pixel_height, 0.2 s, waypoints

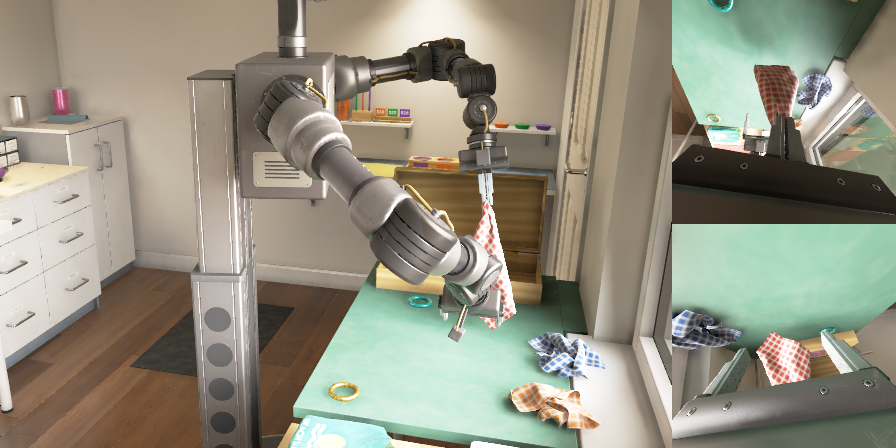R 291 624 1294, 18 70 69, -97 0 26, 100. L 355 426 1507, 7 92 -39, 96 -16 -21, 2. Base. Camera 742, 0 31 95, 100 -1 0

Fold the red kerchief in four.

R470314130517500496500 L485195335501499495501 B500500500
